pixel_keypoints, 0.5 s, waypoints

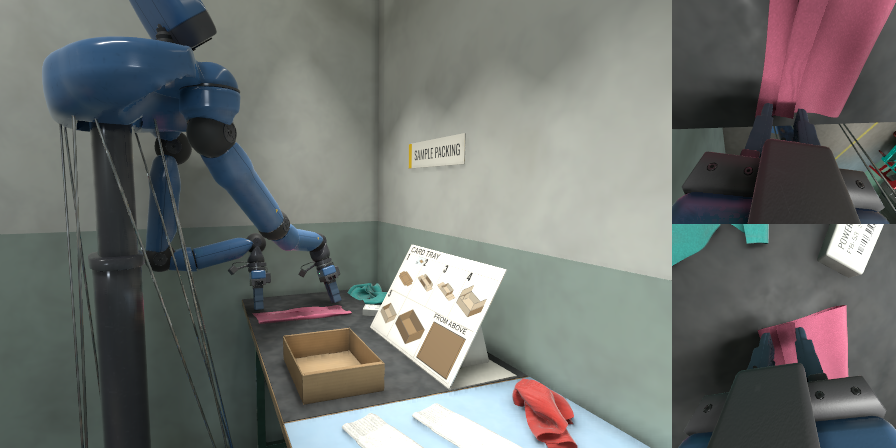R -2 280 1509, 33 94 -7, 29 -17 -94, 30. L -273 290 1423, 8 98 -16, 28 -17 -94, 30. Base. Camera 462, -1 -100 -10

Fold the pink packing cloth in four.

R492565485497610499501614491 L422572483424625489422620501 B500500500
